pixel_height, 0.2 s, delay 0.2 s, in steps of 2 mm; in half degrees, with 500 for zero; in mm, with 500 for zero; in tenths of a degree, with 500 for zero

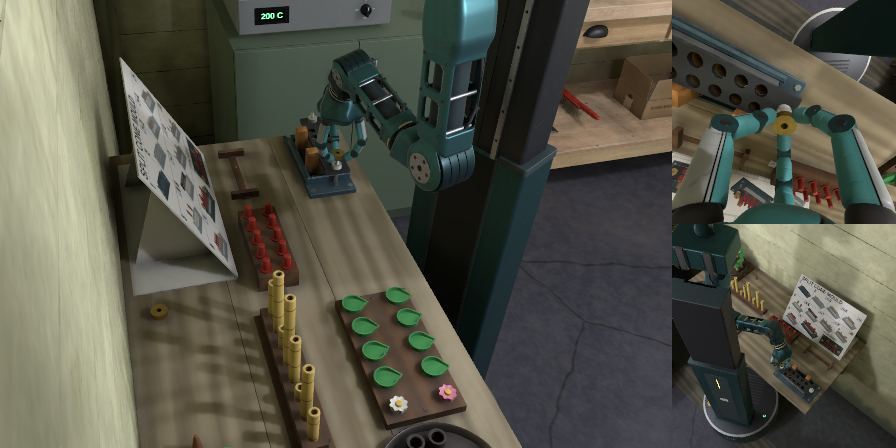R 51 822 1225, 1 100 1, 24 1 -97, 24, tips 0 -19 152, 18 10 152, -18 10 152. Base. Camera 1741, 4 64 77, 100 -6 0

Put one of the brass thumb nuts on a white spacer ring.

R337155454500500500486t500514493i482490490m518490490 B500500500
